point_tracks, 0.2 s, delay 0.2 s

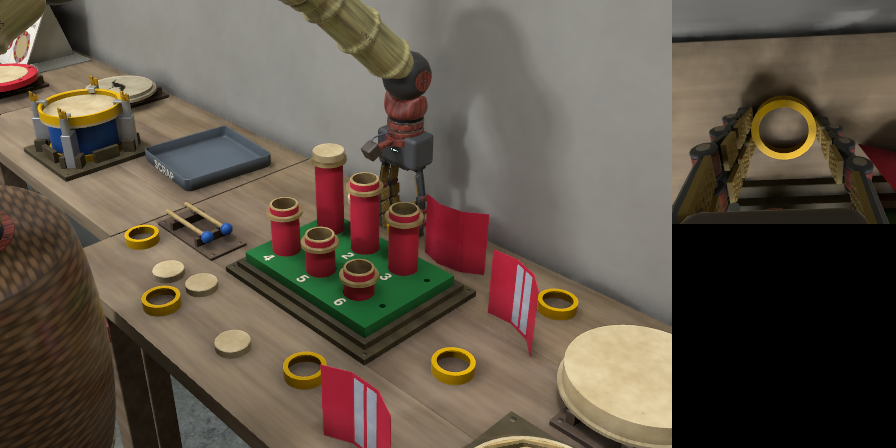R 124 -7 1435, 2 87 50, 67 36 -65, 60. Base. Camera 732, -2 -87 -50
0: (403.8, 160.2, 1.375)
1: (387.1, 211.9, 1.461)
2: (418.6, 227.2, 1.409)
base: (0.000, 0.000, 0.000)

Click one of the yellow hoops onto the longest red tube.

0: (403.7, 157.0, 1.373)
1: (388.6, 209.7, 1.456)
2: (416.8, 223.3, 1.409)
